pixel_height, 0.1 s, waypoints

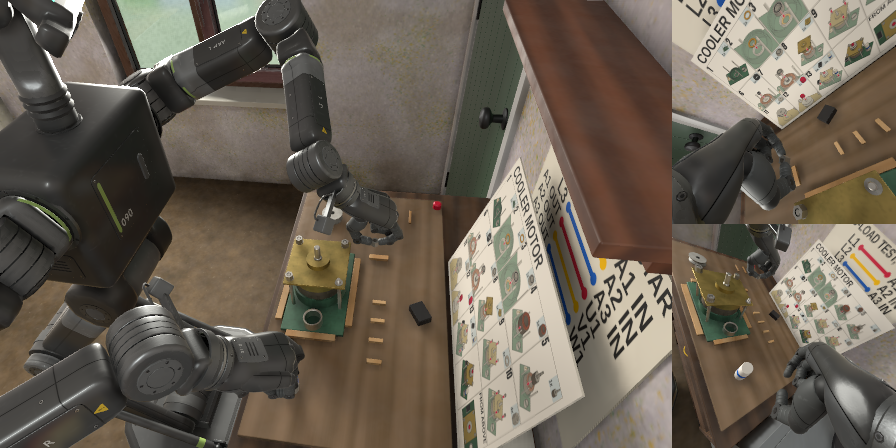R -112 581 275, 0 100 0, 89 1 45, 9, tips 17 30 106, 18 65 108, 6 43 74, -10 40 66, -21 39 59. L 57 623 572, 1 99 13, -100 0 4, 3, tips 18 -34 106, 18 -58 108, 7 -45 63, -10 -43 56, -22 -42 51. Base. Camera 744, -2 70 71, 100 3 0

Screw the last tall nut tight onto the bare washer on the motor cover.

R269380163500500500501t500500500i501501500m500500500r500500500l500500500 L358252134500471500497t501494497i501507496m500501500r500500500l500500500 B500500500
